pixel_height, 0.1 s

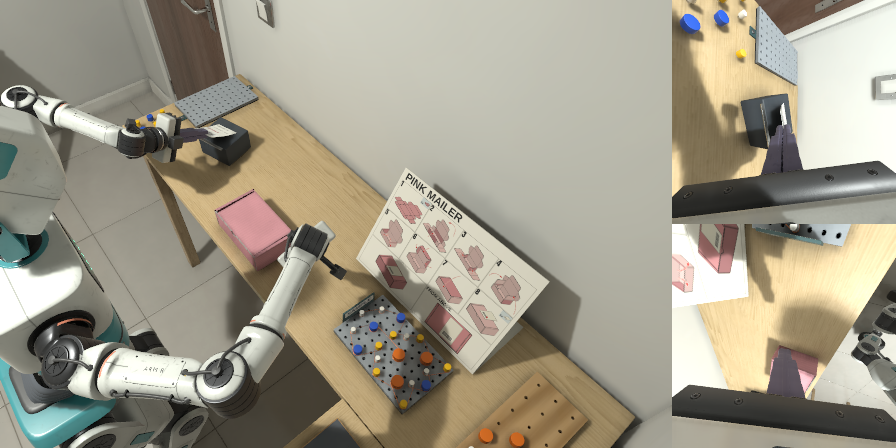R -79 992 683, -11 86 50, -75 26 -61, 0. L -403 995 1123, 47 51 72, 28 -86 43, 0. Base. Camera 1125, 0 79 62, 100 0 0

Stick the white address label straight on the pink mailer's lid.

R303252133 L201128145500500500499
